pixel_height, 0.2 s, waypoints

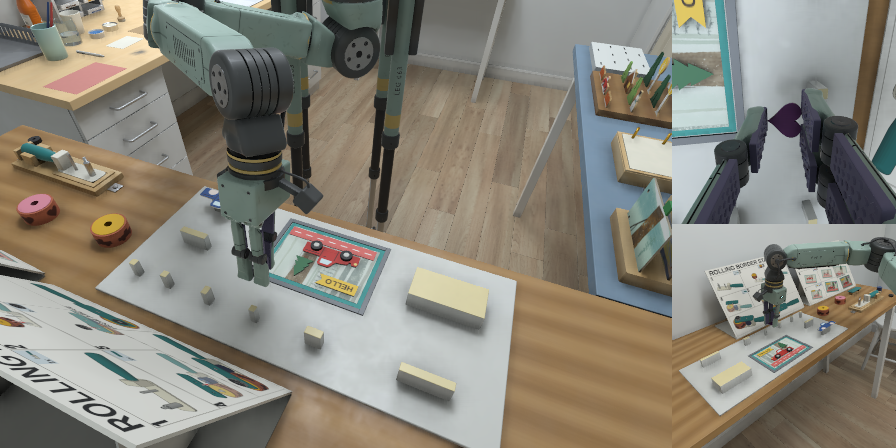R -100 419 352, -5 98 -18, -38 -19 -90, 23. Base. Camera 496, 1 69 72, 100 -2 0

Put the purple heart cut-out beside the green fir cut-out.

R271244066485500504496 B500500500
